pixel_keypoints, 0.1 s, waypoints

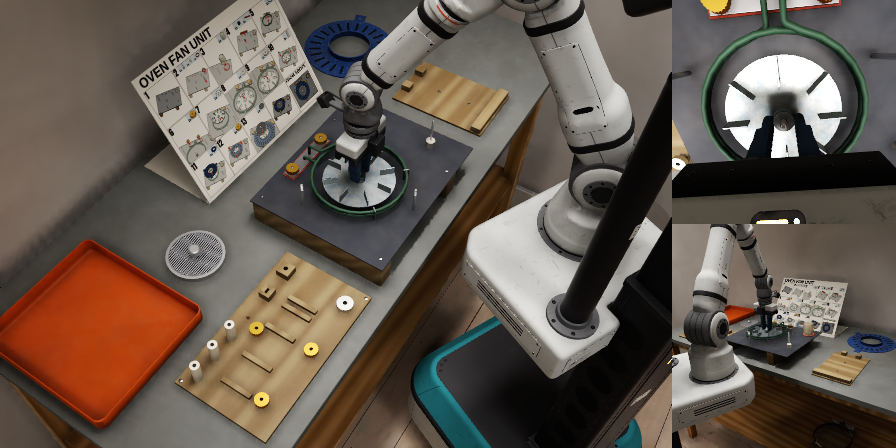R 48 -106 1439, 0 61 79, 55 -66 51, 25. Base. Camera 1170, 0 -61 -79

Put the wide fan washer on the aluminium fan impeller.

R524357500515433498529407502 B500500500
